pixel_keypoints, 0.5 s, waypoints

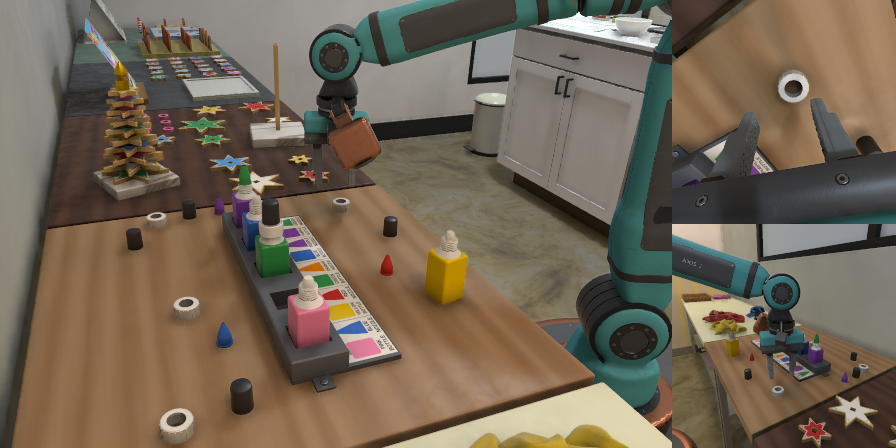R -2 -82 1043, -2 90 44, 100 0 5, 49. Base. Camera 454, 2 -90 -44

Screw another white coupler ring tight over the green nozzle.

R505342512486440506522435517 B500500500
